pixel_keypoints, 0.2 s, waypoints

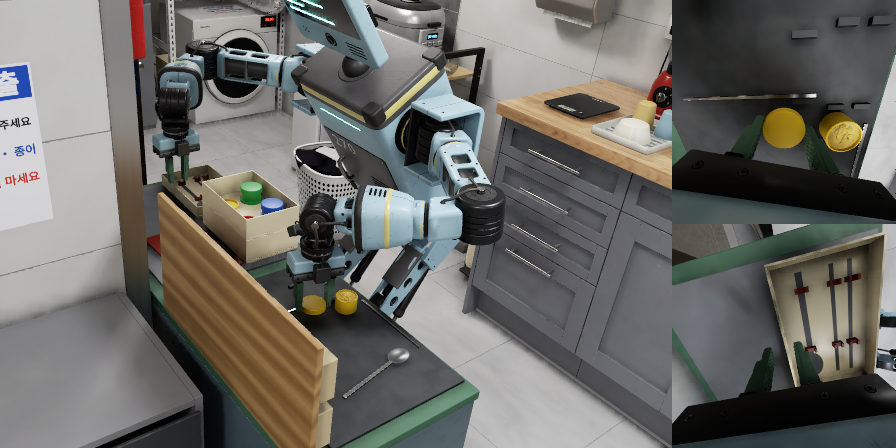R -420 -126 1815, -8 87 49, 80 -24 55, 28. L -48 164 1439, -7 87 49, 93 -12 36, 54. Base. Camera 903, 8 -87 -49

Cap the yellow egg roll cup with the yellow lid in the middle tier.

R340365500334431500350424500 L489516503498586503471592505 B500500500
